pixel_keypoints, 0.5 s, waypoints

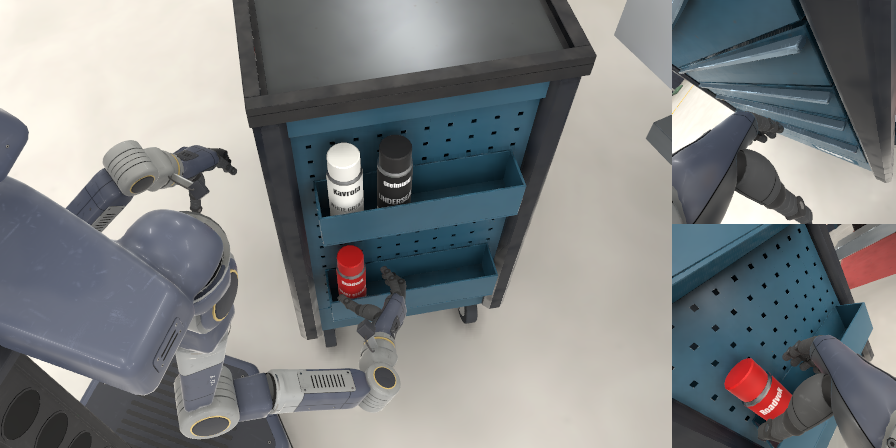R 59 125 1344, -50 -46 74, 83 -48 27, 88, tips 15 -5 124, 21 98 126, 4 98 125, -12 99 122, -28 98 106. L -233 -61 1276, 11 53 84, -48 77 -42, 96, tips 15 12 123, 21 -106 124, 4 -106 125, -13 -107 122, -28 -104 102. Camera 1717, -5 -54 -84

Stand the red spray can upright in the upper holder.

R547616532494588531535551529t500500500m500499500r500500500l500501500 L359393500360485500394417500
